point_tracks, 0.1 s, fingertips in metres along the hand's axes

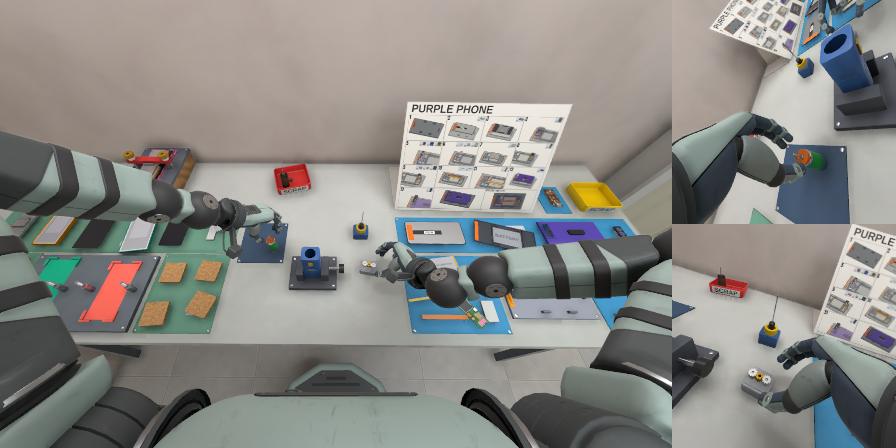R 110 97 631, -55 38 75, 20 -81 56, 46, tips 13 10 105, 20 69 106, 5 68 105, -8 34 55. L -171 25 638, 1 57 82, -71 58 -39, 31, tips 13 -18 104, 20 -61 106, 5 -61 105, -8 -34 55. Base. Head 0 55. Camera 621, 0 -57 -82
0: (416.8, 246.8, 0.541)
1: (377.6, 273.8, 0.613)
2: (380.4, 250.3, 0.649)
3 thumb: (0.013, 0.010, 0.105)
4 index: (0.020, 0.069, 0.106)
5 middle: (0.005, 0.068, 0.105)
6 ring: (-0.008, 0.034, 0.055)
10: (254.8, 203.1, 0.539)
11: (259.1, 239.1, 0.628)
12: (275.5, 227.1, 0.648)
13 thumb: (0.013, -0.018, 0.104)
14 index: (0.020, -0.061, 0.106)
15 middle: (0.005, -0.061, 0.105)
16 ring: (-0.008, -0.034, 0.055)
base: (0.000, 0.000, 0.000)
head: (-0.001, 0.961)

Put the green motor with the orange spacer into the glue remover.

0: (416.9, 246.9, 0.541)
1: (377.7, 273.9, 0.612)
2: (380.4, 250.4, 0.649)
3 thumb: (0.013, 0.010, 0.104)
5 middle: (0.005, 0.069, 0.105)
6 ring: (-0.008, 0.034, 0.056)
10: (255.0, 203.7, 0.541)
11: (259.3, 239.6, 0.629)
12: (275.7, 227.6, 0.650)
13 thumb: (0.013, -0.017, 0.105)
15 middle: (0.006, -0.061, 0.105)
16 ring: (-0.008, -0.033, 0.055)
head: (0.001, 0.960)
